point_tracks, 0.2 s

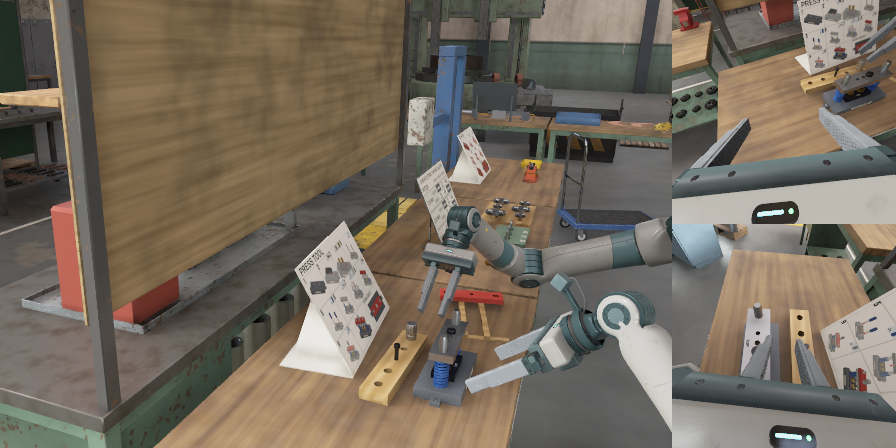R 234 207 1503, -38 85 -38, -86 -17 48, 42. L 275 257 1105, -66 46 60, 56 -24 79, 128. Base. Camera 798, 2 -96 -29
0: (446.2, 265.3, 1.548)
1: (443.1, 311.3, 1.488)
2: (419.3, 305.4, 1.518)
10: (546.7, 343.8, 1.033)
11: (503.3, 350.0, 1.164)
12: (472.8, 384.8, 1.047)
base: (0.000, 0.000, 0.000)

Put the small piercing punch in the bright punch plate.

0: (427.4, 271.8, 1.568)
1: (419.1, 316.0, 1.505)
2: (397.2, 309.2, 1.541)
10: (546.5, 343.8, 1.033)
11: (503.2, 349.9, 1.164)
12: (472.6, 384.7, 1.047)
